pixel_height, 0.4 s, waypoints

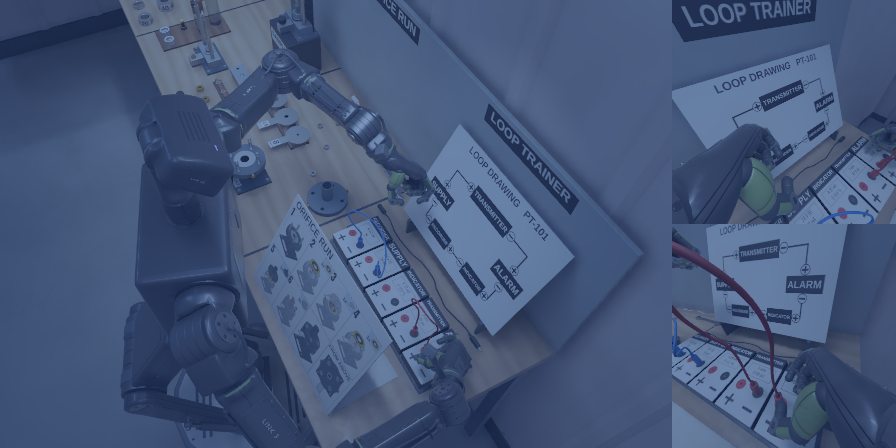R 212 1212 488, -42 74 53, 82 5 58, 17, tips 17 24 106, 17 69 107, 6 44 73, -10 40 65, -21 39 59. L 171 1056 778, 4 86 -50, -99 -4 -15, 17, tips 17 -25 107, 17 -69 108, 6 -44 74, -10 -40 66, -22 -39 60. Base. Camera 1294, 0 82 57, 100 1 0

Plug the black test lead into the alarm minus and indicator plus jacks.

R466328205477502485499t500500500i500500500m500500500r500500501l500500501 L387174180546471506501t500501500i500500500m500500499r500500500l500500500 B500500500
